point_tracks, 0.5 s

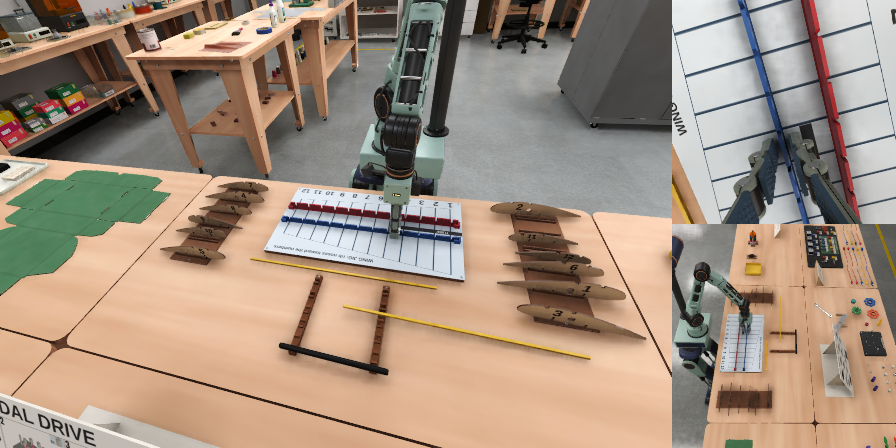R 161 13 836, 8 73 68, 25 -68 69, 19. Base. Camera 611, -7 -73 -68
0: (396.9, 192.4, 0.755)
1: (393.4, 232.6, 0.823)
2: (395.1, 222.8, 0.850)
base: (0.000, 0.000, 0.000)

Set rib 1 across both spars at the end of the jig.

0: (402.2, 178.4, 0.720)
1: (398.1, 221.7, 0.788)
2: (399.7, 211.8, 0.815)
